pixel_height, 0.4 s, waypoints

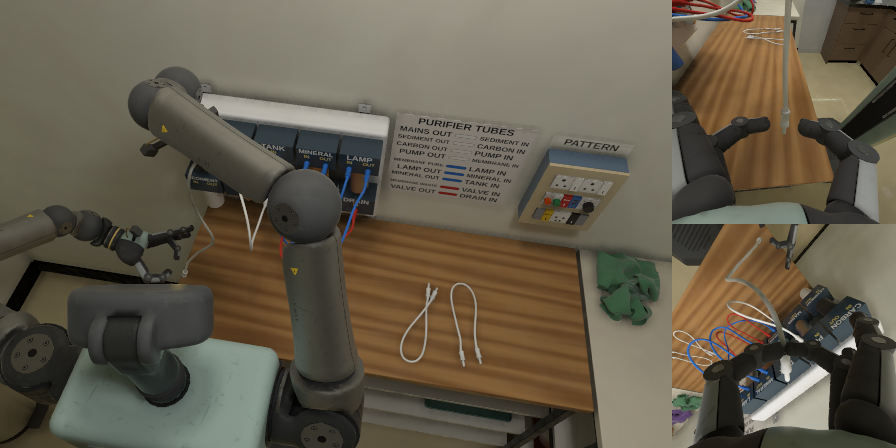R -264 789 695, -7 97 24, -63 -23 74, 0, tips 0 -9 129, 23 79 145, 0 8 131, -23 79 145. L -391 1139 640, 88 41 -24, -27 1 -96, 29, tips 0 24 129, 23 -102 130, 0 -22 131, -23 -103 129. Base. Camera 1329, 1 83 56, 100 -2 0

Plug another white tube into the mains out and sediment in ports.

R200157540t500520484i500500500m500469472r500500500 L184269181499500500499t500500500i500499500m500500500r500500500
